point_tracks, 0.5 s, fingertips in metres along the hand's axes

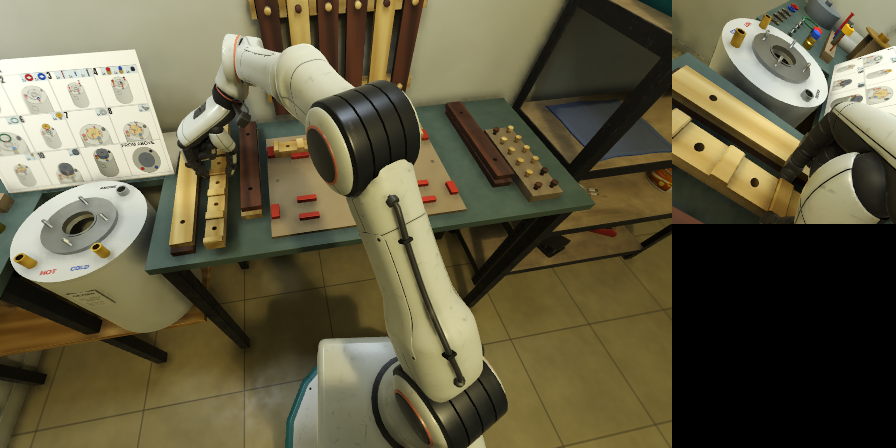R -306 -136 777, 1 58 81, -99 14 -9, 18, tips 22 39 176, 22 95 177, 9 61 97, -14 57 87, -30 57 78. Camera 603, 0 -58 -82
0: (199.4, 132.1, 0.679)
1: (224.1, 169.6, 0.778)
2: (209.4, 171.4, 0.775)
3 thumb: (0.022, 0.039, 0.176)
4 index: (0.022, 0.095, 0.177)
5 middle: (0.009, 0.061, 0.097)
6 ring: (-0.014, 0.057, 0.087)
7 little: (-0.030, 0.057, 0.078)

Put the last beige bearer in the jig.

0: (228.3, 117.7, 0.645)
1: (249.2, 160.2, 0.740)
2: (240.8, 159.5, 0.744)
3 thumb: (0.023, 0.059, 0.171)
4 index: (0.024, 0.076, 0.172)
5 middle: (0.009, 0.061, 0.091)
6 ring: (-0.014, 0.059, 0.081)
7 little: (-0.030, 0.059, 0.073)
